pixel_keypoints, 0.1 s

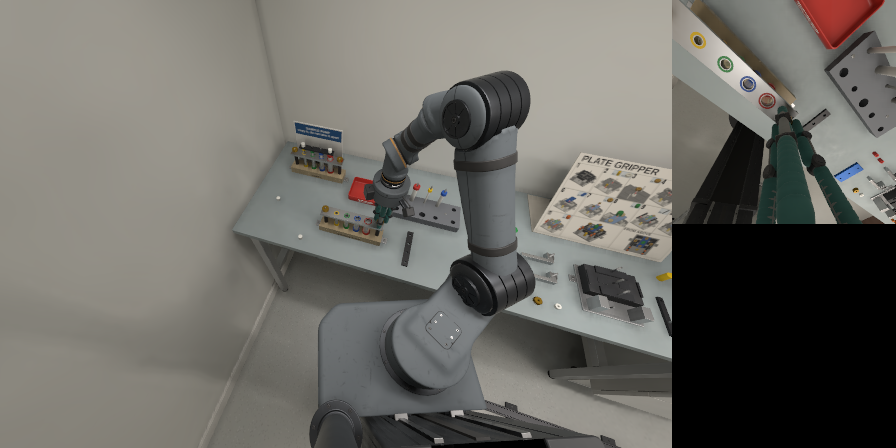R 150 -11 838, 0 54 84, 33 -80 51, 22. Camera 825, 0 -54 -84

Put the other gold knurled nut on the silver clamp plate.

R550461503543500505544488500
